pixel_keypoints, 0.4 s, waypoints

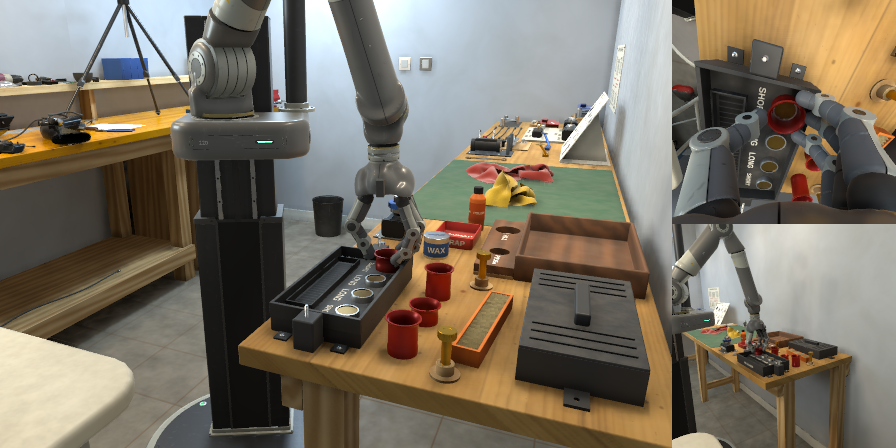R 98 49 1049, 5 96 29, 98 2 -22, 50, tips 0 -34 176, 30 24 178, 0 39 178, -30 22 177. Base. Camera 440, 0 -95 -30

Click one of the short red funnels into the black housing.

R545442499527530500567533498t500495500i500505500m500505500r500505500 B500500500
